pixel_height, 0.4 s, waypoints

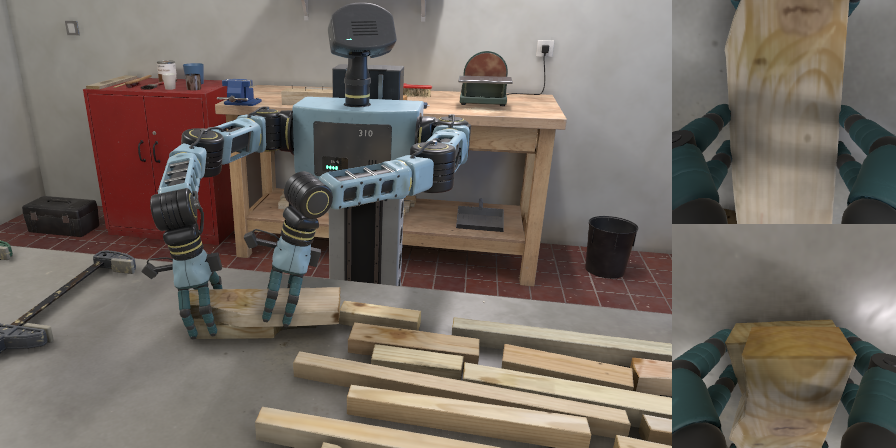R -248 590 973, 18 98 0, -1 0 100, 81, tips 18 -49 131, 19 48 132, -19 49 132, -19 -49 132. L -110 560 969, -27 96 -2, -3 2 100, 85, tips 19 50 131, 19 -51 131, -19 -51 131, -19 51 131. Camera 614, 0 38 92, 100 1 0

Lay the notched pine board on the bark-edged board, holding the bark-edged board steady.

R206317019500501500485t500520500i500467497m500466497r500533497 L278302055500500500505t500504500i500496500m500496500r500504500
